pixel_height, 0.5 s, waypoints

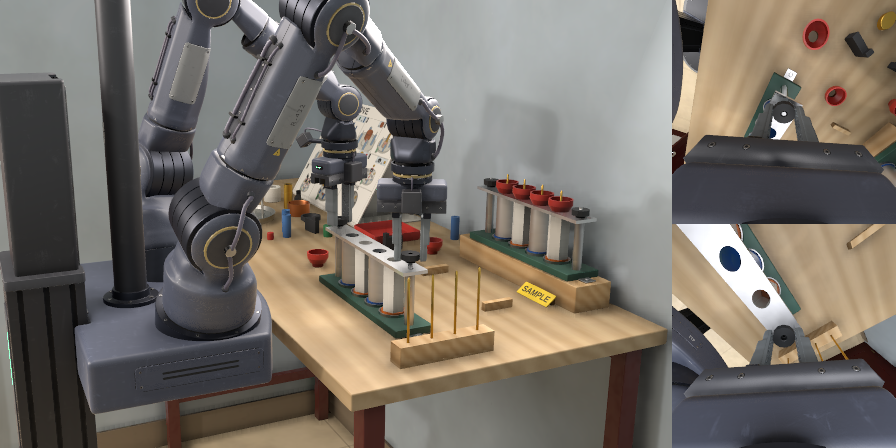R 123 409 1339, 0 100 0, 100 0 -10, 31. L 8 416 1594, 0 100 0, 68 0 74, 30. Base. Camera 549, 0 26 97, 100 0 0

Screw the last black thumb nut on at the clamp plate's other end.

R409255135501501500470 L339217132500612500470 B500501500
